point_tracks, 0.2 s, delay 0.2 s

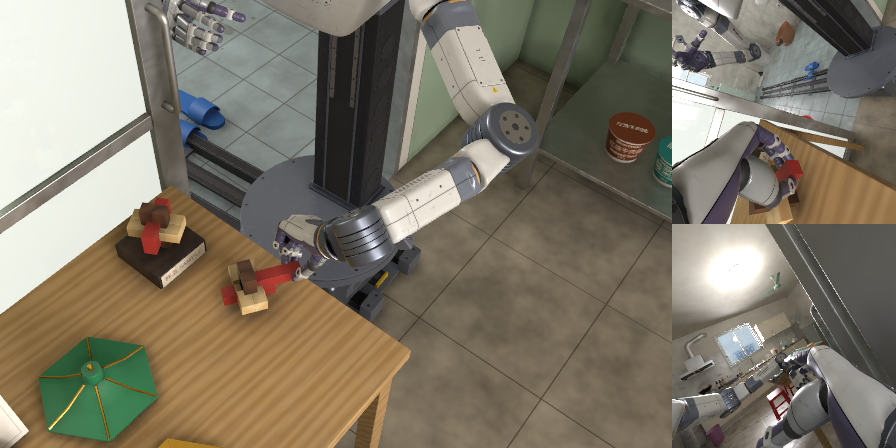R -186 -347 1331, 93 36 -5, -21 43 -88, 96, tips 15 -12 123, 21 106 124, 4 106 125, -13 107 122, -28 104 102. L -69 70 1269, -42 67 61, 35 74 -57, 16, tips 14 -30 124, 23 -61 126, 6 -62 125, -10 -43 56, -21 -38 53. Camera 1089, 5 -64 -77
0: (163.7, -0.8, 1.337)
1: (238.3, 16.4, 1.382)
2: (215.9, 30.0, 1.280)
3: (0.015, -0.012, 0.123)
4: (0.021, 0.106, 0.124)
5: (0.004, 0.106, 0.125)
6: (-0.013, 0.107, 0.122)
7: (-0.028, 0.104, 0.102)
10: (323.3, 216.5, 1.196)
11: (296.8, 273.9, 1.259)
12: (289.8, 256.8, 1.280)
13: (0.014, -0.030, 0.124)
14: (0.023, -0.061, 0.126)
15: (0.006, -0.062, 0.125)
16: (-0.010, -0.043, 0.056)
17: (-0.021, -0.038, 0.053)

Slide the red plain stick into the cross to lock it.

10: (318.6, 218.6, 1.196)
11: (289.3, 272.4, 1.262)
12: (285.2, 262.1, 1.274)
13: (0.017, -0.051, 0.117)
14: (0.021, -0.048, 0.122)
15: (0.005, -0.053, 0.121)
16: (-0.010, -0.042, 0.056)
17: (-0.020, -0.038, 0.054)
